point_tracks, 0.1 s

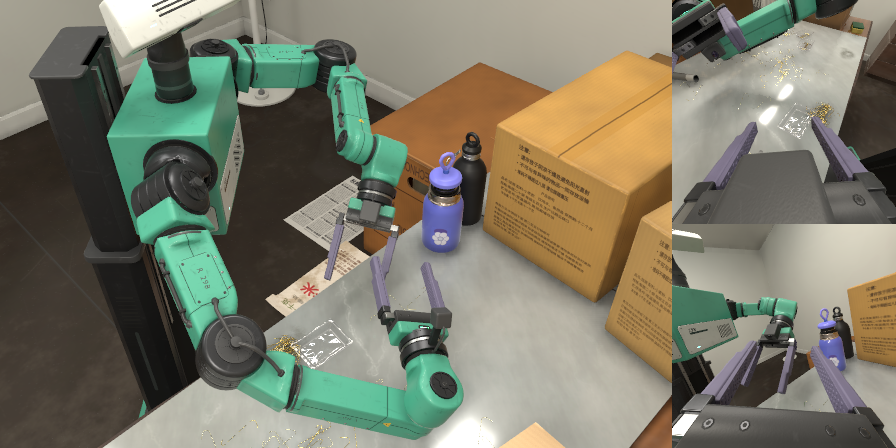R 106 71 1113, -14 -74 65, 93 12 34, 80. L 32 97 1204, -25 95 -17, -97 -23 12, 80. Camera 1750, -4 -75 -66
0: (416.5, 329.9, 1.034)
1: (372.2, 263.8, 1.096)
2: (428.0, 270.1, 1.130)
10: (369.9, 213.0, 1.225)
11: (325.7, 271.6, 1.210)
12: (381.3, 285.4, 1.199)

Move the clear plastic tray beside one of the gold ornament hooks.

0: (419.4, 330.0, 1.028)
1: (374.6, 263.6, 1.089)
2: (430.7, 269.9, 1.123)
10: (366.7, 223.7, 1.211)
11: (319.6, 280.7, 1.215)
12: (373.2, 298.0, 1.190)
